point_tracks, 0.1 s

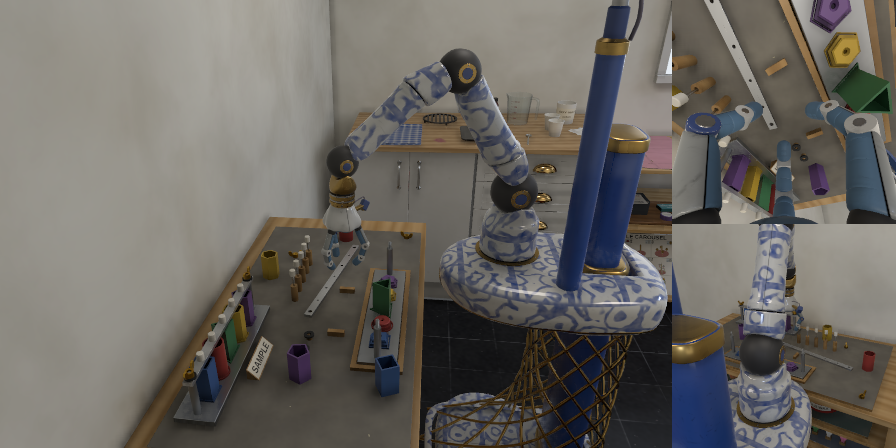R 13 85 1305, -1 90 44, 36 41 -84, 54, tips 0 -35 147, 30 17 147, -31 17 147. Base. Camera 1681, -4 -89 -45
0: (341.0, 213.5, 1.252)
1: (335.1, 250.7, 1.336)
2: (346.1, 264.7, 1.274)
3: (0.000, -0.035, 0.147)
4: (0.030, 0.017, 0.147)
5: (-0.031, 0.017, 0.147)
base: (0.000, 0.000, 0.000)

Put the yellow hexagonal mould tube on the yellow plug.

0: (322.2, 208.4, 1.277)
1: (316.7, 244.8, 1.362)
2: (327.0, 258.7, 1.300)
4: (0.030, 0.018, 0.147)
5: (-0.031, 0.018, 0.147)
